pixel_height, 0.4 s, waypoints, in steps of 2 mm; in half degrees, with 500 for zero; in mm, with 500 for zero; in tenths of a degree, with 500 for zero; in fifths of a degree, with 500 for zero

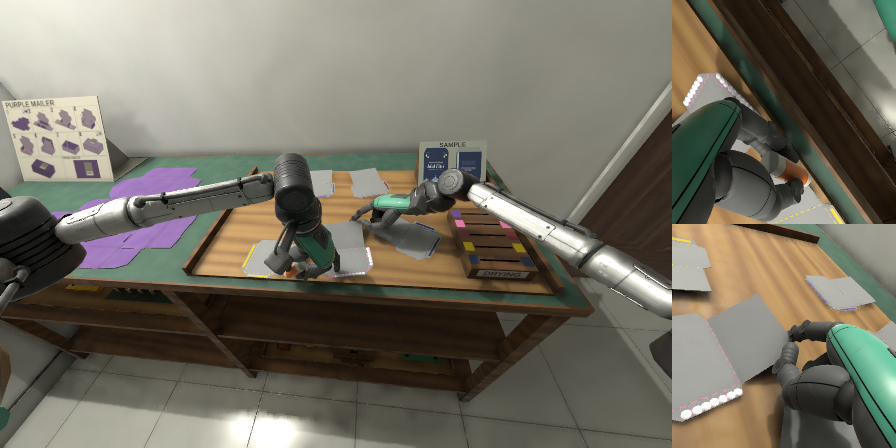R 65 422 418, -30 95 -8, -67 -15 72, 0, tips 33 78 95, 27 114 120, 5 40 64, -10 38 59, -22 37 55. L -109 387 297, -61 77 19, -78 -62 0, 12, tips 15 -31 124, 21 -59 126, 4 -58 125, -16 -134 108, -16 -29 68. Base. Head 18 29. Camera 1205, -5 67 74, 100 7 0

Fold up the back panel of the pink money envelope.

R378237404500502498500t500500500i502494502m500500500r500500500l500500501 L295270407498500504488t501487496i499508497m500505498r496494495l499499499 B500501500 E497500
